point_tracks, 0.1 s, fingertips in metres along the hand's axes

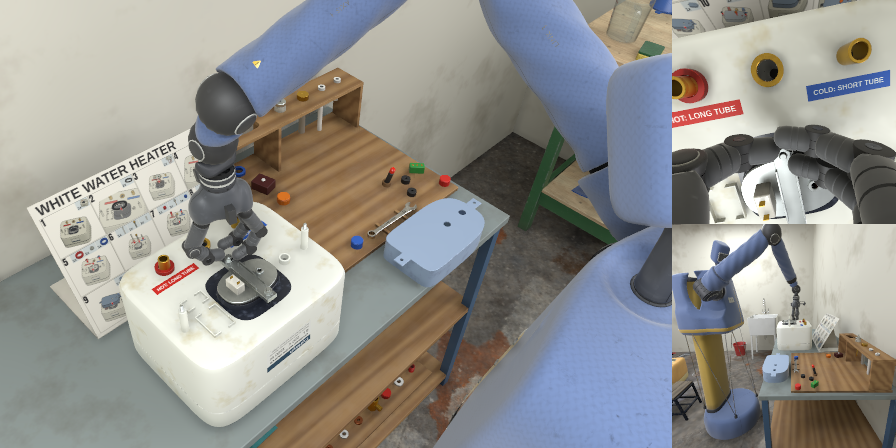R -202 56 1183, -4 71 70, 85 -35 40, 1, tips 0 -16 160, 15 0 156, -15 15 162. Base. Camera 1113, 7 -71 -70
0: (220.2, 206.1, 1.099)
1: (220.5, 255.6, 1.179)
2: (230.8, 251.5, 1.187)
3 thumb: (0.000, -0.016, 0.160)
4 index: (0.015, 0.000, 0.156)
5 middle: (-0.015, 0.015, 0.162)
base: (0.000, 0.000, 0.000)

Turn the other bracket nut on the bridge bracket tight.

0: (220.1, 206.3, 1.099)
1: (216.7, 257.2, 1.176)
2: (234.3, 250.2, 1.190)
3 thumb: (0.000, -0.024, 0.159)
4 index: (0.015, 0.014, 0.158)
5 middle: (-0.015, 0.023, 0.161)
